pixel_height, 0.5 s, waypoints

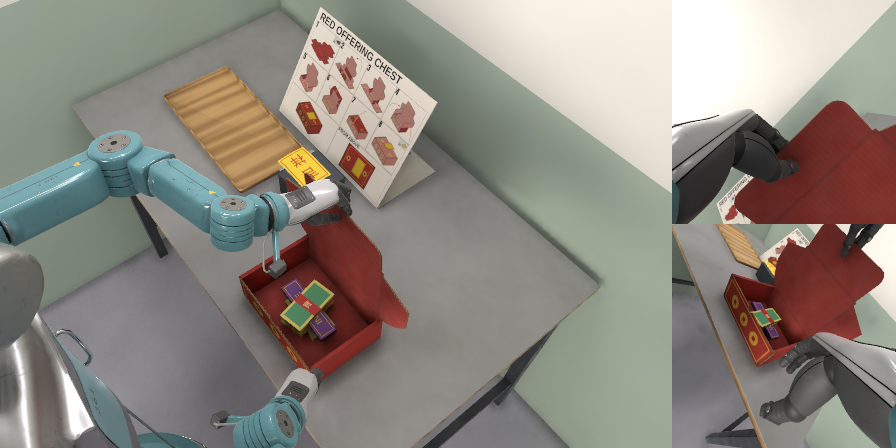R -72 1041 326, 0 100 0, 43 0 90, 60, tips 15 9 124, 21 84 126, 4 84 125. L 3 858 612, 43 85 32, -72 53 -45, 4, tips 15 -35 125, 22 -55 127, 4 -54 125. Base. Camera 1173, -1 83 56, 100 1 0

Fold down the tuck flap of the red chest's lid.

R298405132500500500501t500500500i500500500m500500500 L326224302525500467496t503474489i498521490m501507496 B500500500
